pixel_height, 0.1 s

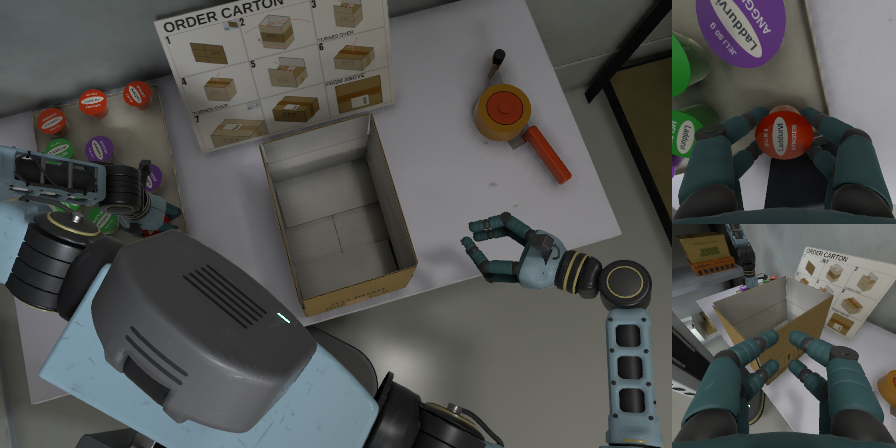R 216 959 230, -81 41 41, 45 0 89, 10, tips 19 -13 132, 19 13 131, -19 13 131, -19 -13 131. L -357 1216 324, -1 100 0, 100 1 -9, 32, tips 19 25 131, 19 -24 130, -19 -25 131, -19 25 131. Base. Camera 1250, 0 97 26, 100 0 0

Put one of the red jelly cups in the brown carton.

R475240291500500500501t500500500i500500500m500500500r500500500 L153222041500500500485t500500500i500501500m500501500r500498500 B500500500
